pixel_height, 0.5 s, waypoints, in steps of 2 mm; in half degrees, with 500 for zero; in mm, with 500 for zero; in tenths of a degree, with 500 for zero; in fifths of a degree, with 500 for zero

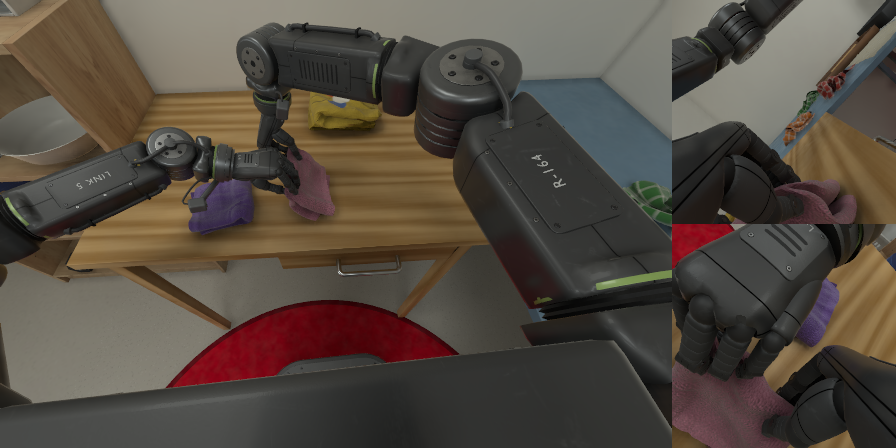R -94 397 419, 52 85 4, -85 52 -7, 5, tips 13 26 106, 18 44 106, 3 43 106, -11 39 102, -24 40 92. L -86 396 334, 52 85 13, -85 52 -2, 6, tips 10 -25 104, 18 -43 106, 3 -43 108, -11 -41 104, -24 -40 92. Base. Head -6 57. Camera 1263, 0 84 54, 100 0 0

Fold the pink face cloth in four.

R291162427500500500495t503530488i498484493m501491496r500500500l500501500 L291191429500499500494t505473490i497517492m501512493r501502499l500499500 B500500500 E500499
